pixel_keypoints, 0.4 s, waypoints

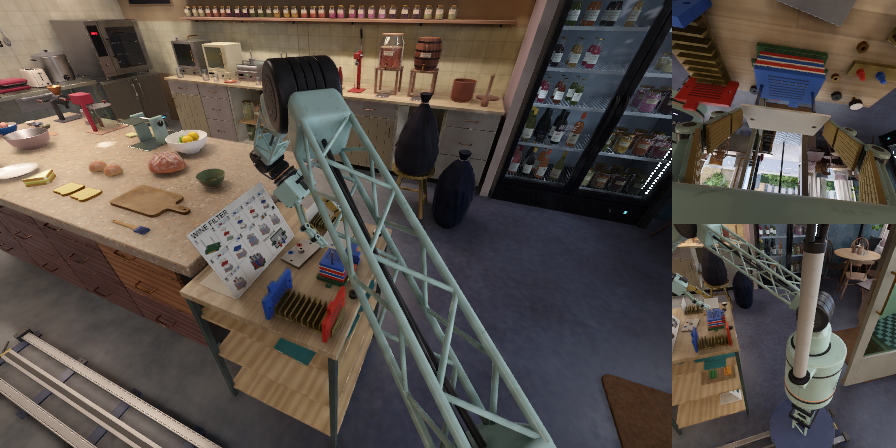R -9 22 1022, 65 73 21, 39 -55 73, 150. Base. Head -16 37. Camera 1666, 0 -80 -60

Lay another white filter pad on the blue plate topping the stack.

R475478514487535519505497509 B500500500 E501500
